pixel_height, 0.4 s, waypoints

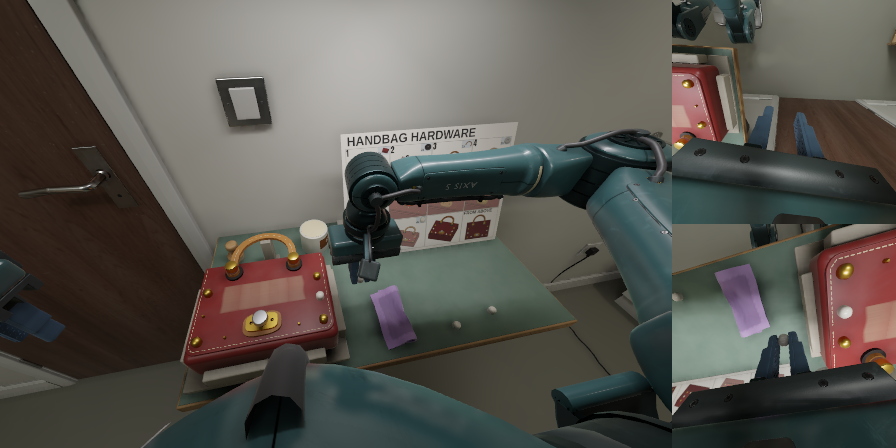R 46 376 259, 1 100 0, -98 1 -18, 14. L -393 309 128, -1 100 0, -100 -1 -1, 30. Base. Head -10 43. Camera 481, 0 68 73, 100 0 0

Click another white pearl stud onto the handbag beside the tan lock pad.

R307297144500500501486 L032329173 B500500500
